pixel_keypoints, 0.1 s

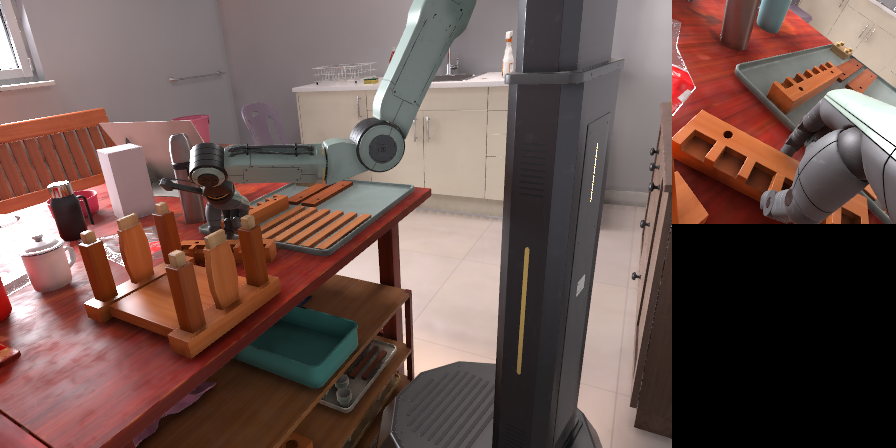R -270 45 1122, -8 92 39, 16 -38 91, 27, tips 20 24 149, 20 87 150, 8 53 83, -13 49 75. Base. Camera 469, -9 -93 -36

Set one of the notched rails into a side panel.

R387457500385530506391522494t502524495i503477494m500500496r500500497 B500500500
